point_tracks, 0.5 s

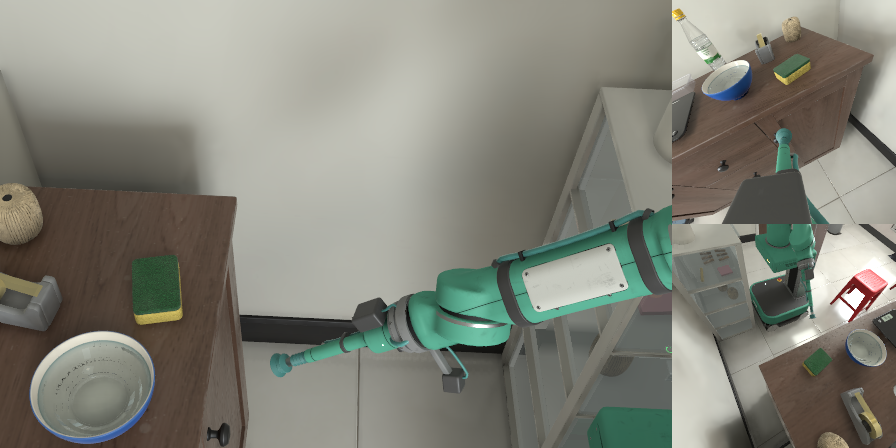R -77 191 1089, -76 32 56, 29 -61 74, 40. Camera 1758, 4 -65 -76
0: (346.2, 343.4, 1.022)
1: (269.8, 380.9, 1.067)
2: (285.1, 348.2, 1.111)

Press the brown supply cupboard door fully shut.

done
